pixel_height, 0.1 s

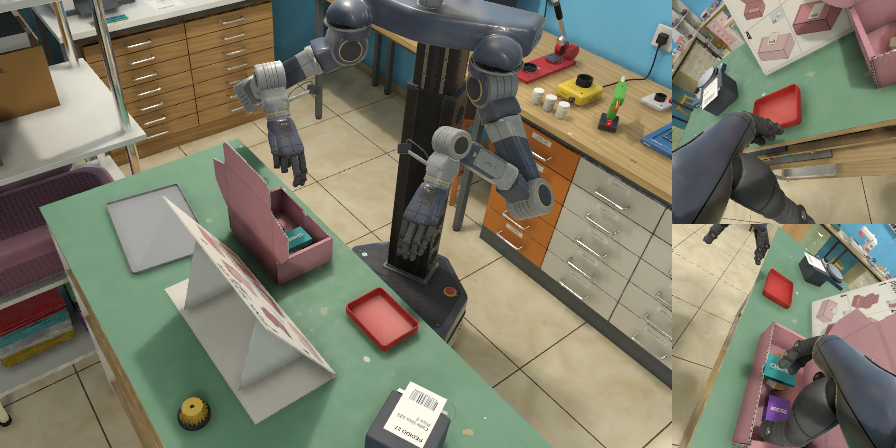R -83 912 1205, 0 100 0, 37 0 -93, 65, tips 15 7 124, 24 87 125, 6 87 125, -10 40 66, -21 40 59. L 206 967 1036, 0 100 0, 52 0 86, 96, tips 15 12 123, 21 -106 124, 4 -106 125, -13 -107 122, -28 -104 102. Base. Camera 1068, 2 67 74, 100 -3 0

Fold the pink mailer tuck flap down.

R292171155500500500500t500500500i500500500m500500500r500500500l500500499 L412236100 B467530438
